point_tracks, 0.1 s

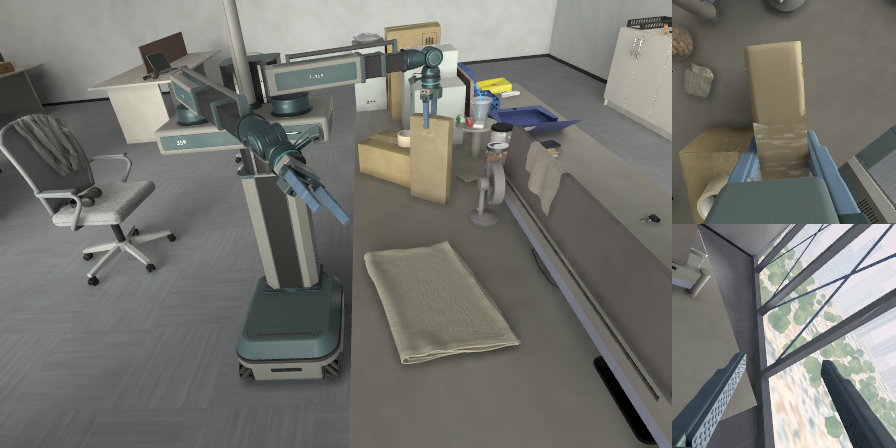R -11 -22 714, 54 63 -55, -55 -23 -80, 78. L 355 -382 1530, 10 84 54, -67 46 -59, 40. Camera 848, -10 -84 -53
0: (295.8, 172.3, 0.780)
1: (343.8, 217.3, 0.753)
2: (312.5, 203.4, 0.675)
10: (429.4, 90.1, 1.466)
11: (424.5, 124.7, 1.513)
12: (432.9, 119.8, 1.548)

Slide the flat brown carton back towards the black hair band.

0: (295.4, 171.0, 0.779)
1: (343.3, 216.1, 0.752)
2: (312.0, 202.1, 0.674)
10: (429.6, 89.1, 1.464)
11: (425.0, 123.6, 1.512)
12: (432.6, 119.2, 1.544)
